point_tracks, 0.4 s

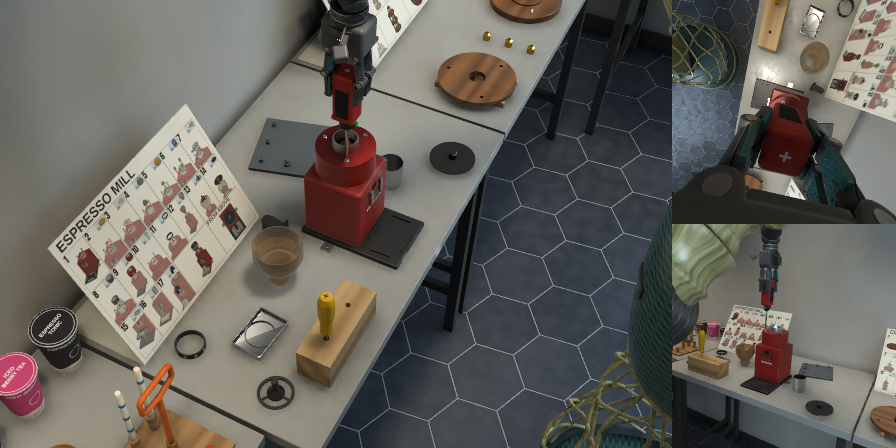R 21 -244 1589, -1 65 76, -88 -36 30, 42. Base. Camera 1452, 0 -66 -75
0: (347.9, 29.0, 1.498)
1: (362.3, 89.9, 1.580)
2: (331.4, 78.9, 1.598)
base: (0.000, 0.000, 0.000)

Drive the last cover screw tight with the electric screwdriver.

0: (347.2, 31.7, 1.503)
1: (359.7, 91.5, 1.586)
2: (333.9, 82.3, 1.602)
